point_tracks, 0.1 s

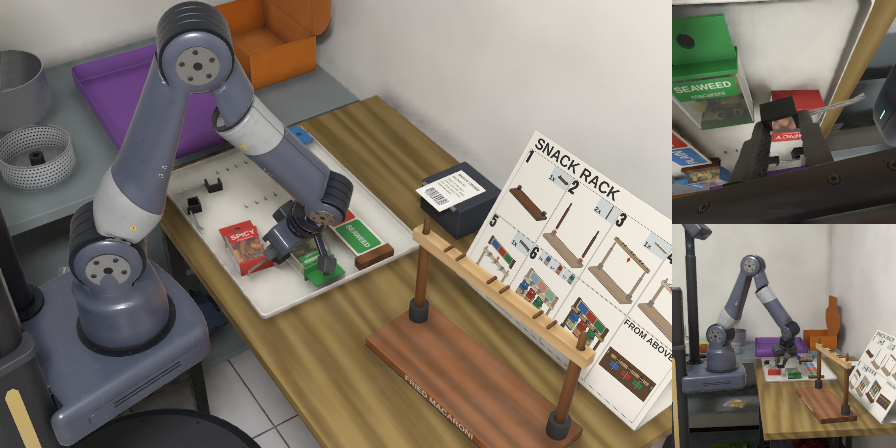R -104 42 1523, -41 37 83, -67 50 -55, 30. Base. Camera 1121, 0 -75 -67
0: (302.6, 221.5, 1.423)
1: (286.8, 239.3, 1.537)
2: (267.3, 253.6, 1.509)
base: (0.000, 0.000, 0.000)

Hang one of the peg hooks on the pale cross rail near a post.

0: (303.4, 218.6, 1.418)
1: (287.2, 238.3, 1.530)
2: (269.6, 251.1, 1.506)
